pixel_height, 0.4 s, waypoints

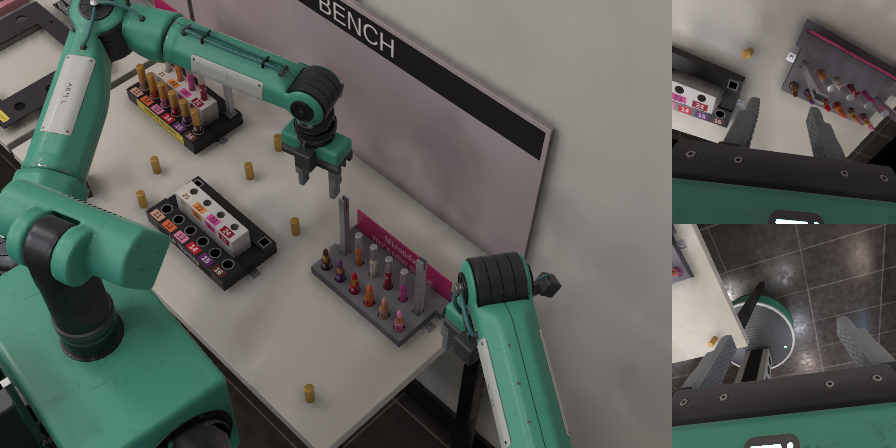R 168 1153 653, 0 100 0, 63 0 -78, 110. L -62 1231 1067, 0 100 -1, 85 -1 -52, 51. Camera 1434, -2 78 62, 100 3 0

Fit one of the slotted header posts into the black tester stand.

R479369282 L342189196500530500500
